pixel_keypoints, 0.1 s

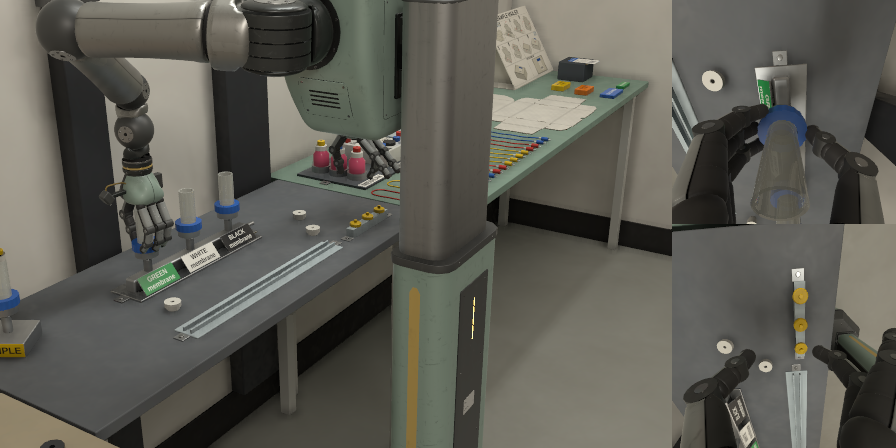R 46 -129 2094, 2 93 36, 84 18 -52, 66, tips 0 -43 145, 23 103 129, 0 41 146, -23 102 129. L -395 31 1797, 0 93 37, -75 -24 61, 51, tips 0 33 144, 23 -26 146, 0 -36 147, -23 -29 146. Base. Camera 806, -1 -93 -38

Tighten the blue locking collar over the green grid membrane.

R517346500504415499532423501t500501500i500500500m500500500r500500500 L305438500308513502313528499t500478494i500505499m500517497r500509498 B500500500
